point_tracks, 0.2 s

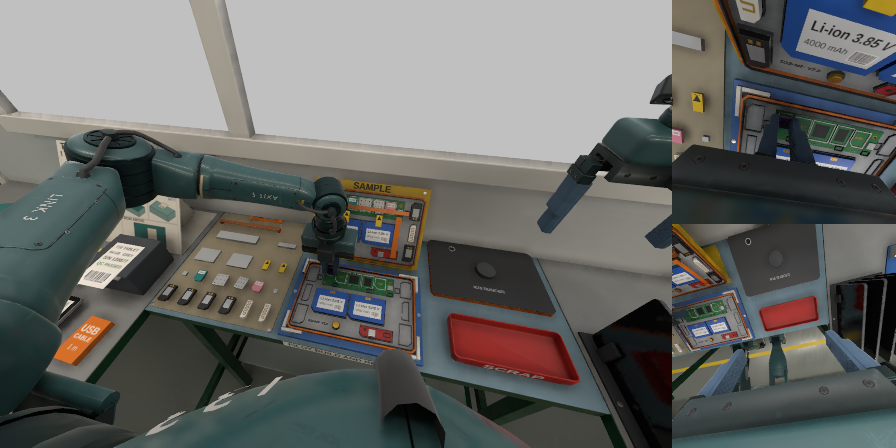R 324 5 299, 0 73 69, 98 14 -15, 110. L -13 105 588, 0 72 69, 98 14 -15, 15. Base. Head 12 43. Camera 1268, 0 -73 -69
0: (705.3, 129.5, 0.217)
1: (543.6, 219.8, 0.309)
2: (666.6, 235.5, 0.290)
10: (328.6, 231.8, 0.505)
11: (336.8, 268.4, 0.585)
12: (322.4, 265.9, 0.591)
base: (0.000, 0.000, 0.000)
head: (0.209, 0.758)

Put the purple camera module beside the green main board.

0: (705.4, 129.5, 0.217)
1: (543.7, 219.8, 0.309)
2: (666.6, 235.5, 0.289)
10: (328.6, 233.8, 0.509)
11: (336.1, 269.7, 0.589)
12: (323.2, 267.4, 0.594)
